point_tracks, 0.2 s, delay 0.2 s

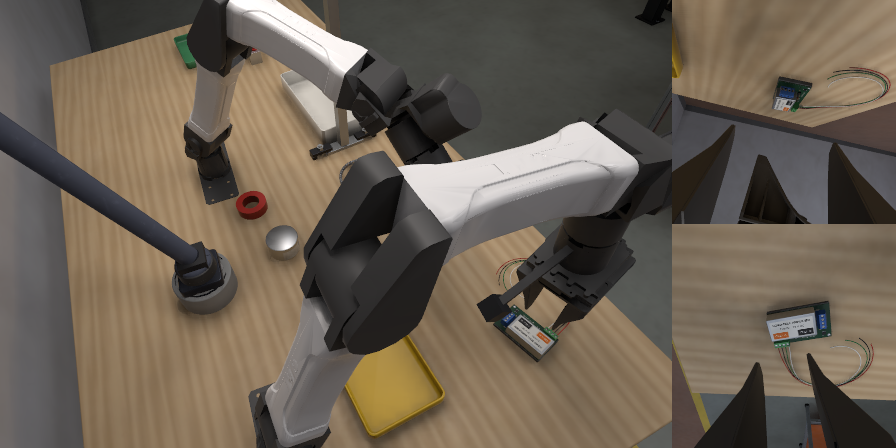R 263 113 559, 21 59 78, -62 -54 57, 36. L 176 26 652, 54 83 15, 76 -55 35, 75. Camera 1497, -8 -63 -77
0: (560.7, 262.9, 0.465)
1: (562.4, 326.4, 0.543)
2: (523.0, 297.5, 0.575)
10: (412.1, 171.9, 0.634)
11: (474.0, 222.9, 0.669)
12: (431.5, 259.0, 0.635)

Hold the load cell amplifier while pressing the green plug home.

done
